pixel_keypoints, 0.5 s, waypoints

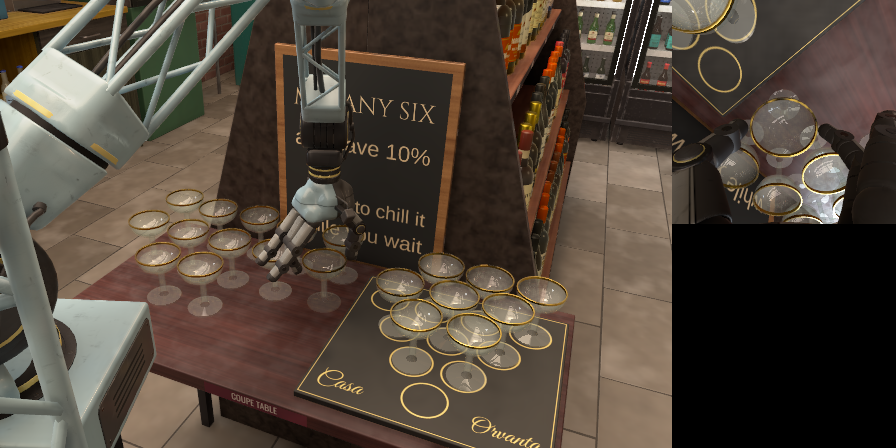R -24 67 1175, -2 88 48, -90 20 -40, 97, tips 0 -61 176, 30 120 161, 0 58 178, -30 121 160. Base. Camera 721, 2 -88 -48

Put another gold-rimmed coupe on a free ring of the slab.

R487471501511541500463559502t500502500i500505495m500498500r500504497 B500500500
